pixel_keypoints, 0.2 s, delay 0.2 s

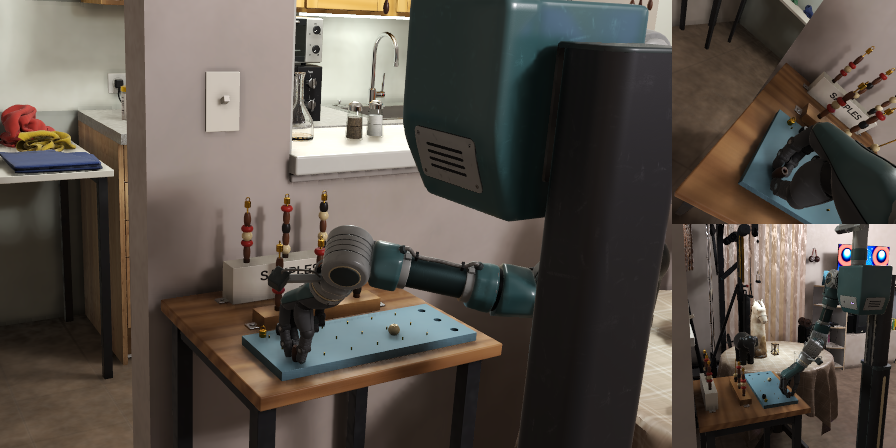R -62 203 1294, -7 95 30, -50 -30 81, 8, tips 15 34 125, 24 59 126, 7 56 126, -10 40 66, -21 39 59. Base. Camera 574, 5 -96 -26

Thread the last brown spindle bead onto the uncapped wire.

R465577498464685501458677496t500506498i499498499m500500499r500500497l501500496 B500500500
